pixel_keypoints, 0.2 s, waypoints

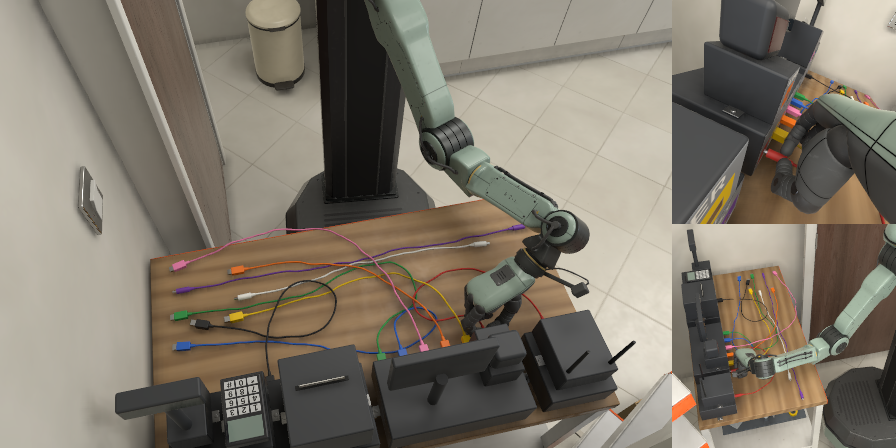R 300 222 1145, -7 80 60, -96 10 -25, 0, tips 22 43 129, 25 67 132, 8 54 76, -14 52 67. Base. Camera 1108, -2 -55 -84

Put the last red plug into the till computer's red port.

R659598500649660500641662500t504519490i504481488m500499501r500499501 B500500500
